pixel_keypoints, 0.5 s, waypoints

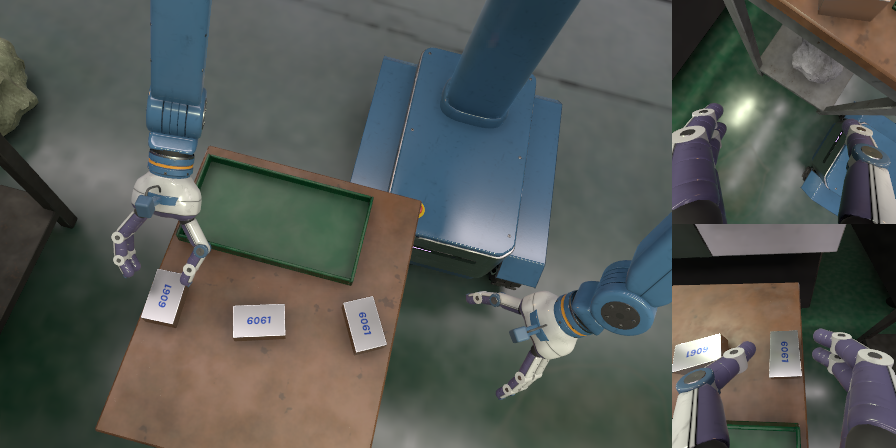R -256 67 784, -20 94 29, -98 -21 0, 63, tips 0 -40 145, 12 40 146, -12 40 146. L 243 187 845, -49 41 77, -28 -91 31, 126, tips 0 75 145, 12 -74 147, -12 -74 147. Camera 864, 8 -38 -92

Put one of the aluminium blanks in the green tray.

R334455512354580512296561511t500500500i500500500m500500500 L711648512635613511669747511
